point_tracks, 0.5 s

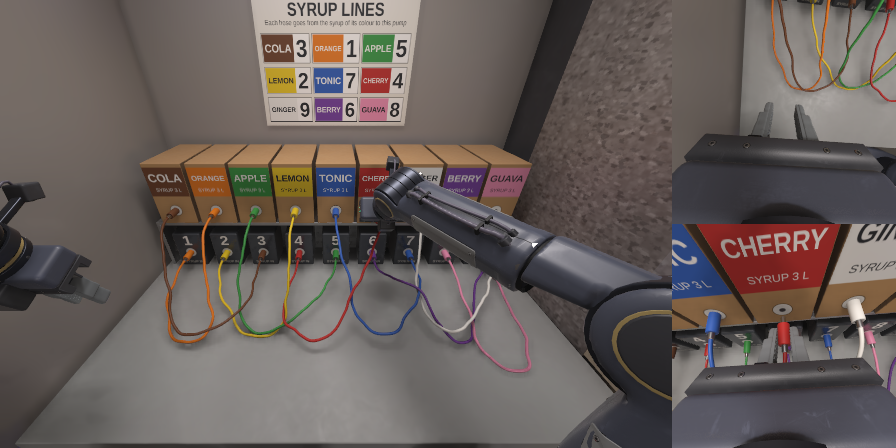R 108 -15 646, 0 16 99, 100 0 0, 17. L -386 110 394, 0 55 83, 100 0 0, 30. Base. Head 0 31. Camera 515, 0 -86 -52
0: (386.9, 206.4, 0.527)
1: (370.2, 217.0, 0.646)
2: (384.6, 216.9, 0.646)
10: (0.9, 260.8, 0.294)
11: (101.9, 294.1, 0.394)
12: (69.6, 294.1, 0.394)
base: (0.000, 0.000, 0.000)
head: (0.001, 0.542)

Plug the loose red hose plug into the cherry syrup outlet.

0: (386.7, 205.0, 0.531)
1: (373.3, 215.7, 0.649)
2: (381.3, 215.7, 0.649)
10: (0.4, 261.0, 0.294)
11: (101.6, 294.2, 0.394)
12: (69.3, 294.2, 0.394)
head: (0.000, 0.544)
